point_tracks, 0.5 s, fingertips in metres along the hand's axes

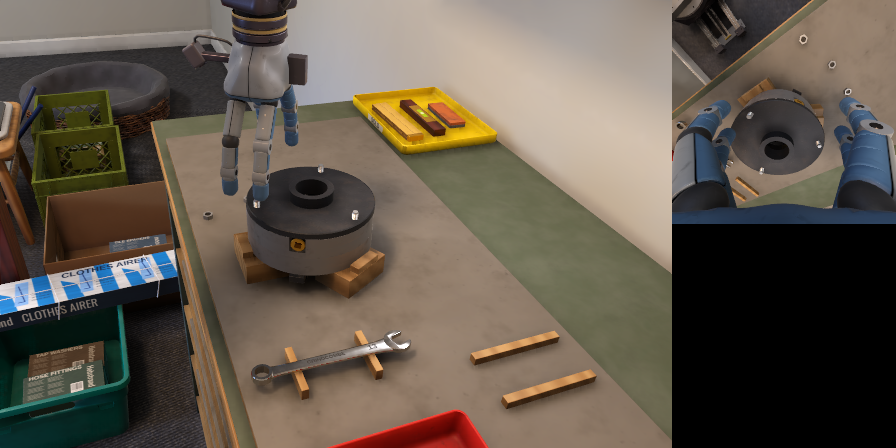R -91 -81 726, -5 83 56, 19 -54 82, 122, tips 19 -68 147, 18 71 147, -18 71 147, -18 -70 147. Base. Camera 483, 4 -83 -56
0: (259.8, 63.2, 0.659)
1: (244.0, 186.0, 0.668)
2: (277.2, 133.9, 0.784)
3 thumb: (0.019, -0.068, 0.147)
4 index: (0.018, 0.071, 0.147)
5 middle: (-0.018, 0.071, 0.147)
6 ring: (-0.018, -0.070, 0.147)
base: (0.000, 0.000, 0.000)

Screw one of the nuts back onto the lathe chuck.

0: (209.5, 62.3, 0.686)
1: (222.2, 174.4, 0.710)
2: (209.4, 135.3, 0.796)
3 thumb: (0.019, -0.055, 0.147)
4 index: (0.018, 0.050, 0.147)
5 middle: (-0.018, 0.050, 0.147)
6 ring: (-0.018, -0.050, 0.147)
